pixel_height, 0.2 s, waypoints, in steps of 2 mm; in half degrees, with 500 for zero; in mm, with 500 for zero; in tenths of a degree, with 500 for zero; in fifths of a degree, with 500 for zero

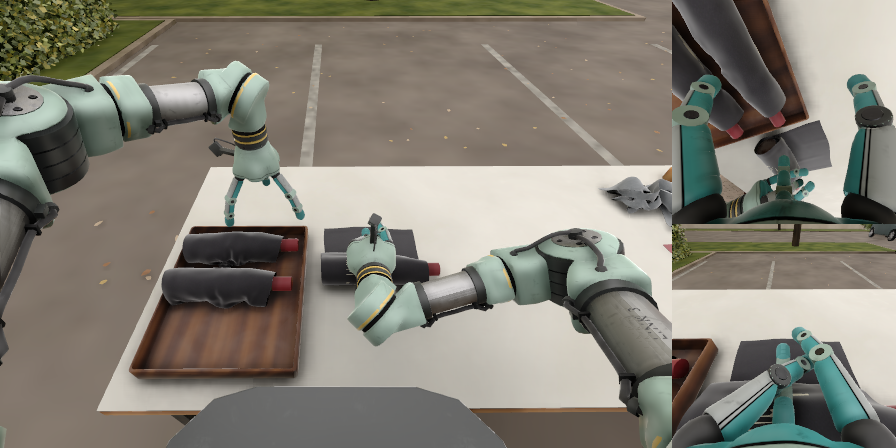R 67 485 469, 1 23 97, 87 48 -12, 30, tips 0 34 129, 13 13 155, -16 8 155. L -152 449 507, 0 100 0, -14 0 99, 142, tips 0 82 147, 71 -41 146, -72 -41 146. Base. Head 0 45. Camera 1397, 0 71 70, 100 0 0

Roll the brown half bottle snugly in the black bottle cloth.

R366224455501500500502t500500500i500500500m497502501 L264203473t500500500i500500500m500499500 B500500500 E500500
